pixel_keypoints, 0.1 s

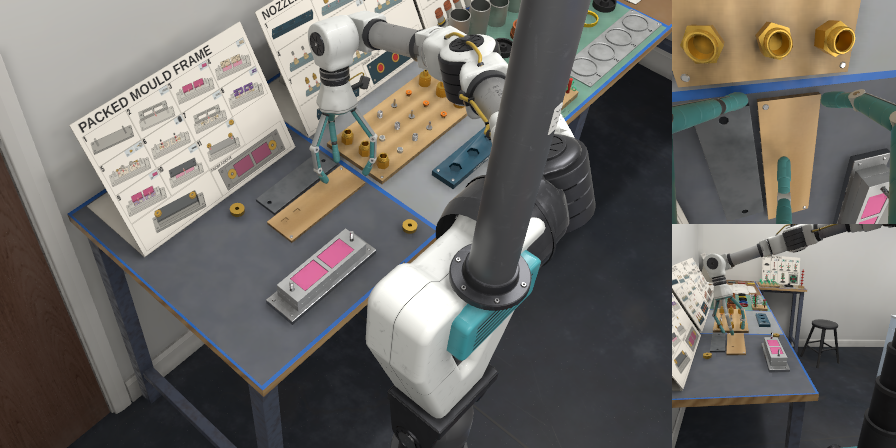R 14 -117 1842, 7 83 55, 25 52 -82, 85, tips 0 -49 200, 42 24 200, -42 24 200. Base. Camera 2182, 1 -63 -78

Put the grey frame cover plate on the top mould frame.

R500343501498401502511437499t500500500i500500500m500500500 B500500500
